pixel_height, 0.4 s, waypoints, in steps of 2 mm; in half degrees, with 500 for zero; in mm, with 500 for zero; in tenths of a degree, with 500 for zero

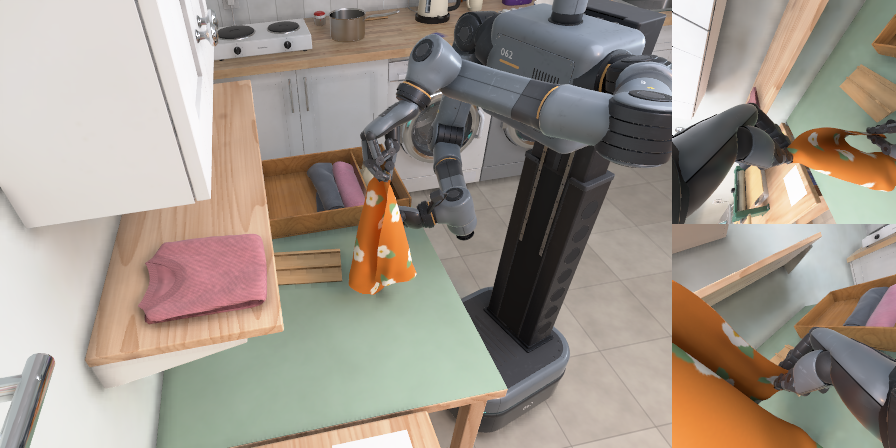R 41 739 821, -69 41 -59, -65 0 76, 0, tips 17 39 125, 24 51 125, 6 49 126, -14 43 56. L 71 508 755, 8 91 -40, 98 0 18, 0, tips 16 -42 124, 24 -54 126, 6 -49 124, -14 -43 56. Base. Camera 1699, -3 64 77, 100 5 0

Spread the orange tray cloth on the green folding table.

R368235483505494496500t502519493i499490497m500492496r500500500 L386173596503500499500t503483494i499510497m500506497r500500500 B500500500
